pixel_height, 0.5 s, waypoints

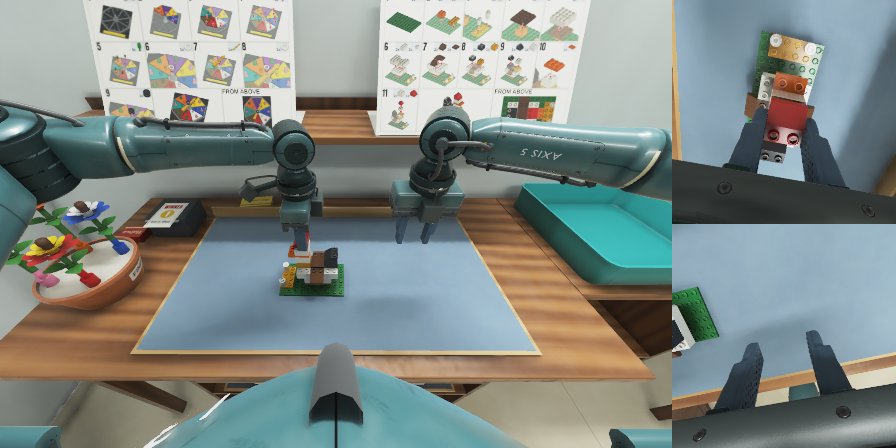R 156 326 323, 1 100 1, 100 -1 -2, 41. L -71 349 340, -1 100 0, 2 0 100, 31. Base. Head 0 42. Camera 511, 0 67 74, 100 0 0

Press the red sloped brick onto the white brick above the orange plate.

R411236185500500500501 L303242147500500497470 E501500
